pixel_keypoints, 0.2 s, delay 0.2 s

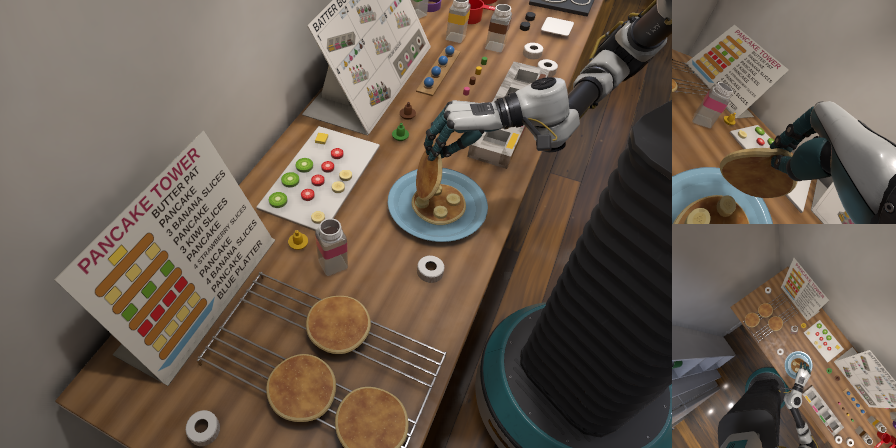R 195 -141 1053, -54 55 64, -84 -31 -44, 0, tips 15 37 126, 25 52 126, 7 52 127, -10 40 64, -22 39 58. Base. Camera 1760, -4 -63 -77

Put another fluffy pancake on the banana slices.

R629354527590414523585410526t500506498i498497499m499497498r500500500l500500500 B500500500
